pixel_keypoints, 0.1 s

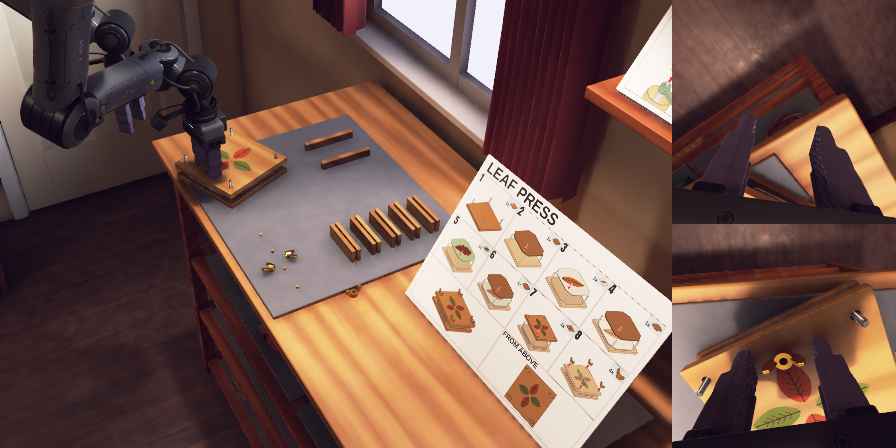R -267 -122 1611, 0 76 65, -57 -53 62, 47. L -439 -223 1664, -1 76 65, 28 -62 73, 46. Base. Camera 1024, 1 -76 -65

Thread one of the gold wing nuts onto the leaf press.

R366339500376417507369406493 L288271500 B500500500
